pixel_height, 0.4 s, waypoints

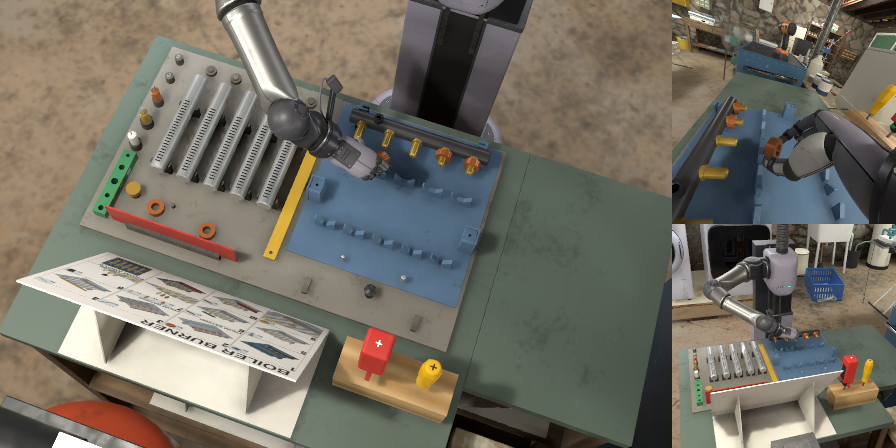R 110 1245 646, 46 83 31, 69 -12 -72, 14, tips 13 21 104, 12 57 105, 6 38 53, -9 36 47. Base. Camera 1344, 2 92 39, 100 -3 0

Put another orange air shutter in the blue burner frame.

R409154084525447476487t501516496i503485496m500500500r500499501 B500500500
